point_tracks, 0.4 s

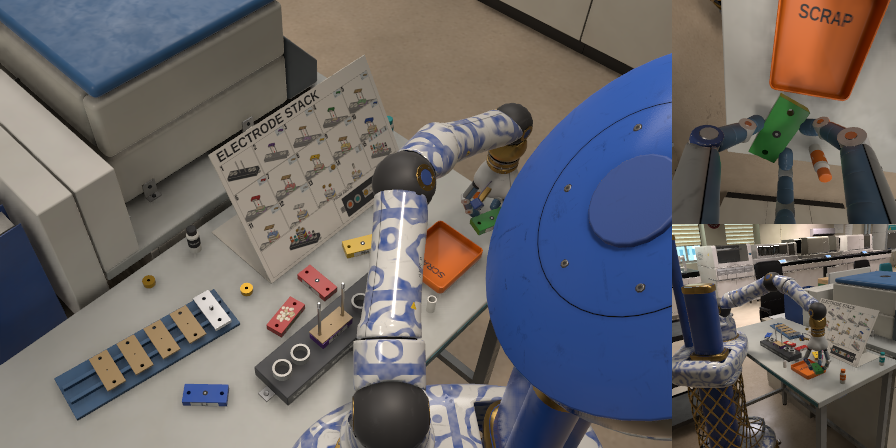R 315 -20 1555, 0 64 77, -42 -70 58, 41, tips 0 -33 147, 23 15 146, -21 15 145. Base. Camera 2111, 0 -64 -77
0: (498.4, 172.9, 1.462)
1: (496.8, 223.5, 1.537)
2: (480.6, 202.8, 1.573)
3: (0.000, -0.033, 0.147)
4: (0.023, 0.015, 0.146)
5: (-0.021, 0.015, 0.145)
base: (0.000, 0.000, 0.000)

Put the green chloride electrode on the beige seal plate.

0: (465.8, 175.2, 1.391)
1: (464.9, 225.4, 1.470)
2: (450.7, 209.6, 1.496)
3: (0.000, -0.026, 0.145)
4: (0.020, 0.012, 0.145)
5: (-0.018, 0.010, 0.144)
